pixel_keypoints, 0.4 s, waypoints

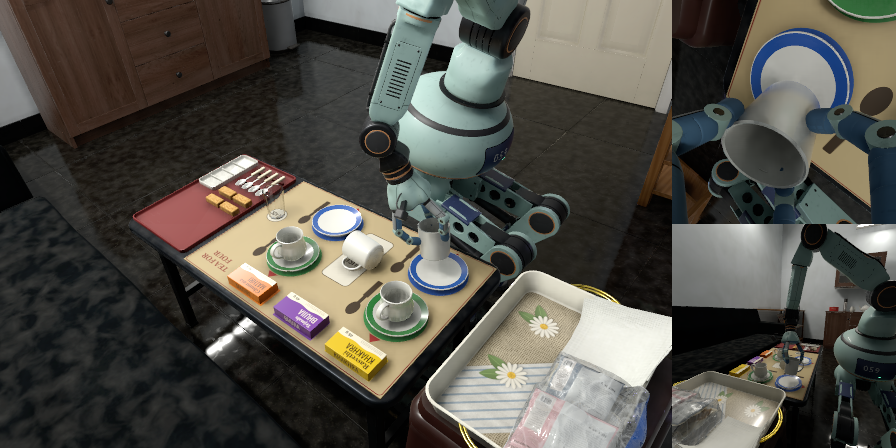R 199 21 1085, 45 78 43, -62 -8 78, 61, tips 0 -42 146, 23 14 144, -39 23 146. Base. Camera 1240, -8 -78 -62

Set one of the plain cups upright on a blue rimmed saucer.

R578466489605538502587522495t500518495i494494497m518479493 B500500500
